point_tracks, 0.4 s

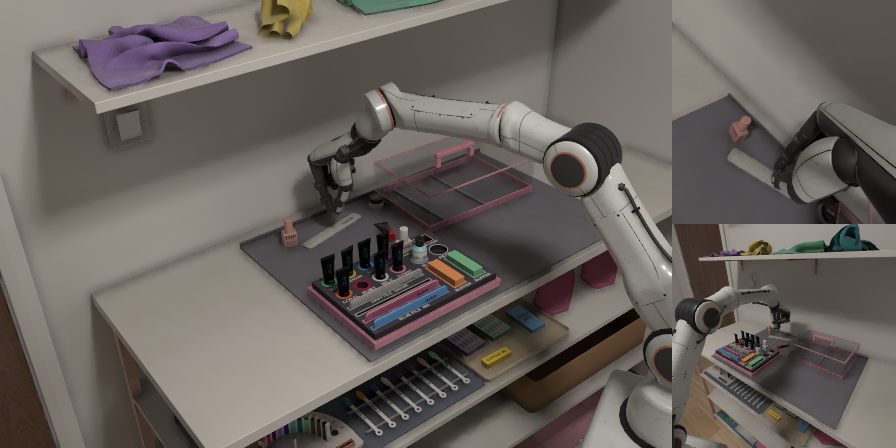R -6 -42 1684, 4 85 52, -74 -32 58, 0, tips 21 56 176, 24 74 178, 9 63 97, -14 59 86, -31 57 78. Base. Camera 931, -5 -85 -52
0: (330.2, 155.7, 1.621)
1: (335.8, 205.6, 1.678)
2: (329.2, 202.8, 1.690)
3: (0.021, 0.056, 0.176)
4: (0.024, 0.074, 0.178)
5: (0.009, 0.063, 0.097)
6: (-0.014, 0.059, 0.086)
7: (-0.031, 0.057, 0.078)
base: (0.000, 0.000, 0.000)

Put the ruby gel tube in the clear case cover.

0: (350.3, 155.6, 1.617)
1: (361.3, 205.9, 1.672)
2: (341.9, 202.5, 1.687)
3: (0.021, 0.032, 0.176)
4: (0.022, 0.100, 0.178)
5: (0.009, 0.062, 0.104)
6: (-0.014, 0.056, 0.092)
7: (-0.030, 0.057, 0.083)
